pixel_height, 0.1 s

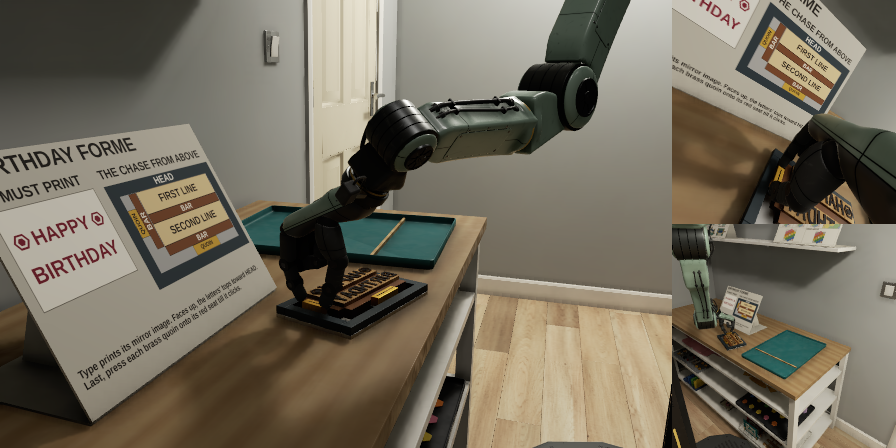R -34 306 816, -2 100 1, -80 -2 60, 13, tips 20 33 148, 21 77 149, 8 53 77, -13 50 69. Base. Camera 349, 0 24 97, 100 0 0

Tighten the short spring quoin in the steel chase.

R313274068500500500505t500497501i500504501m500500502r500500502 B500500500
